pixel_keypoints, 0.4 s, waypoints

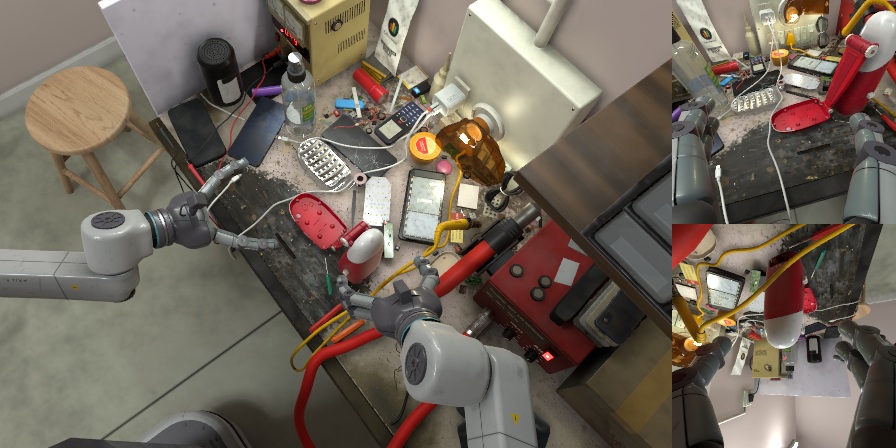R 71 79 813, -21 -35 91, -95 31 -10, 105, tips 0 -62 146, 12 61 147, -12 60 147. L -140 -32 915, 82 -24 52, 39 90 -19, 126, tips 0 76 145, 12 -74 147, -12 -74 147. Camera 967, 0 -39 -92

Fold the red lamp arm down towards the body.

done
